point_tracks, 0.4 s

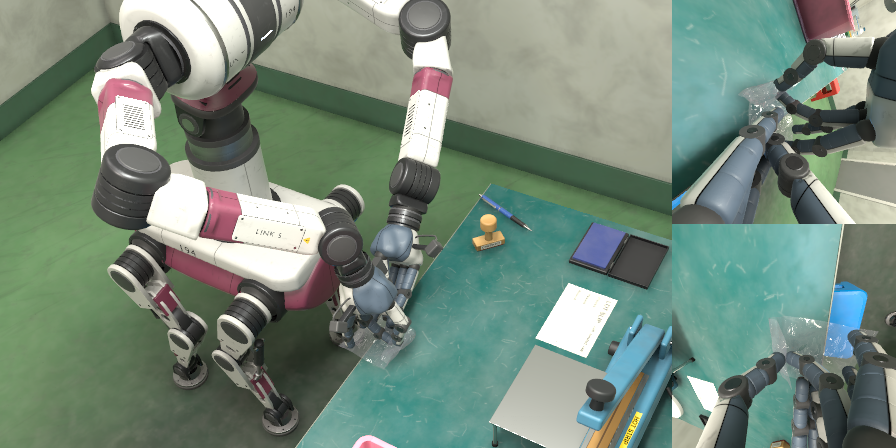R 94 189 1565, 40 73 55, -78 -4 62, 0, tips 0 -7 146, 23 78 145, 0 9 149, -23 77 145. L 78 146 1611, -26 95 -17, -73 -31 -61, 0, tips 0 -20 144, 23 -9 156, 0 -30 158, -23 -10 155. Camera 1268, -12 -71 -69
0: (363.6, 286.1, 1.499)
1: (396.1, 336.2, 1.559)
2: (386.3, 334.8, 1.572)
3: (0.000, -0.007, 0.146)
4: (0.023, 0.078, 0.145)
5: (0.000, 0.009, 0.149)
6: (-0.023, 0.077, 0.145)
10: (397.5, 241.5, 1.631)
11: (375.9, 306.3, 1.605)
12: (384.0, 309.2, 1.617)
13: (0.000, -0.020, 0.144)
14: (0.023, -0.009, 0.156)
15: (0.000, -0.030, 0.158)
16: (-0.023, -0.010, 0.155)

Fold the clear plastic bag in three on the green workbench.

0: (368.5, 287.5, 1.496)
1: (401.0, 337.4, 1.556)
2: (391.1, 336.1, 1.569)
3: (0.000, 0.003, 0.142)
4: (0.023, 0.079, 0.145)
5: (0.000, -0.008, 0.142)
10: (401.4, 243.0, 1.630)
11: (379.8, 307.8, 1.604)
12: (388.0, 310.8, 1.616)
13: (0.000, -0.034, 0.134)
14: (0.023, -0.009, 0.155)
15: (0.000, -0.002, 0.154)
